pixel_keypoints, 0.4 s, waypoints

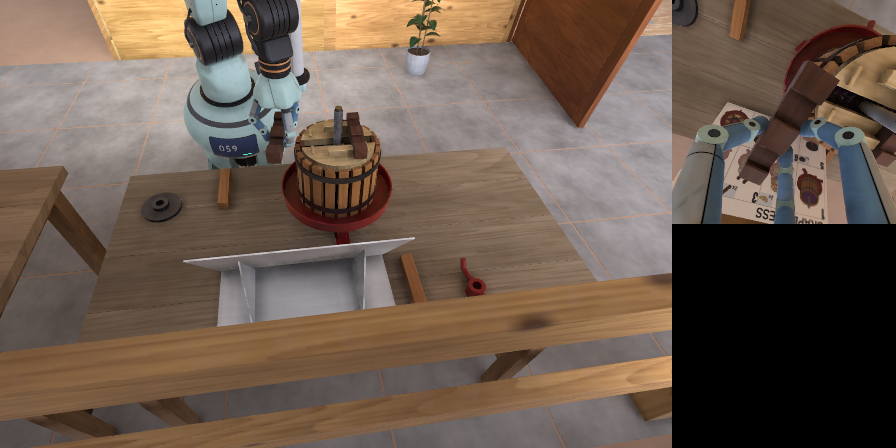R -121 -195 820, -4 64 77, 100 5 2, 34, tips 0 -28 147, 19 13 144, -18 13 145. Base. Camera 809, 2 -65 -76

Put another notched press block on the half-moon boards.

R474276555467349548483347552t500508497i498497499m502495499 B500500500
